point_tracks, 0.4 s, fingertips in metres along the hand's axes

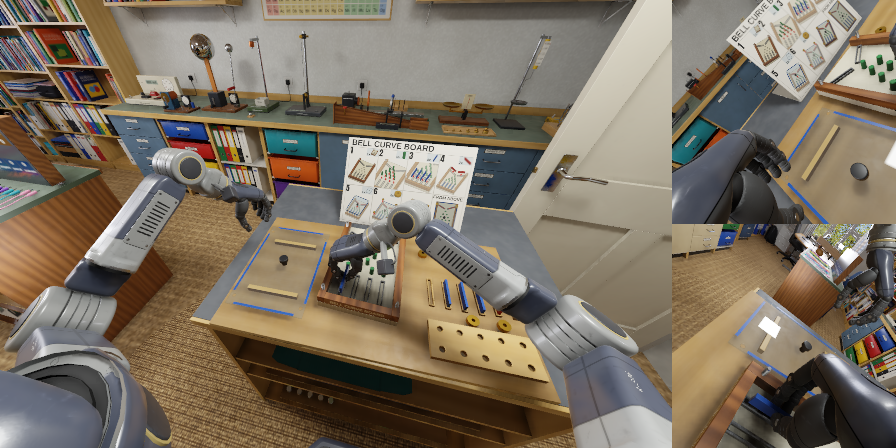R 20 132 592, -4 75 66, -96 -20 18, 1, tips 15 37 124, 23 53 125, 6 53 125, -10 42 56, -22 41 51. L -218 -6 640, 0 76 65, -60 52 -61, 39, tips 15 -20 124, 21 -74 125, 4 -74 125, -12 -74 122, -28 -76 109. Base. Camera 564, 0 -76 -65
0: (346.2, 241.7, 0.513)
1: (347.0, 275.7, 0.590)
2: (339.0, 273.7, 0.594)
3 thumb: (0.015, 0.037, 0.124)
4 index: (0.023, 0.053, 0.125)
5 middle: (0.006, 0.053, 0.125)
6 ring: (-0.010, 0.042, 0.056)
7 little: (-0.022, 0.041, 0.051)
10: (245.2, 183.0, 0.562)
11: (247.1, 226.6, 0.622)
12: (264.5, 215.6, 0.658)
13 thumb: (0.015, -0.020, 0.124)
14 index: (0.021, -0.074, 0.125)
15 middle: (0.004, -0.074, 0.125)
16 ring: (-0.012, -0.074, 0.122)
17 little: (-0.028, -0.076, 0.109)
base: (0.000, 0.000, 0.000)

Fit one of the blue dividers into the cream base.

0: (344.2, 245.2, 0.519)
1: (345.0, 278.2, 0.597)
2: (337.5, 276.2, 0.600)
3 thumb: (0.017, 0.053, 0.118)
4 index: (0.021, 0.045, 0.122)
5 middle: (0.005, 0.046, 0.121)
6 ring: (-0.011, 0.042, 0.057)
7 little: (-0.021, 0.041, 0.052)
10: (245.4, 183.0, 0.562)
11: (247.2, 226.6, 0.622)
12: (264.7, 215.6, 0.658)
13 thumb: (0.015, -0.019, 0.124)
17 little: (-0.028, -0.077, 0.109)
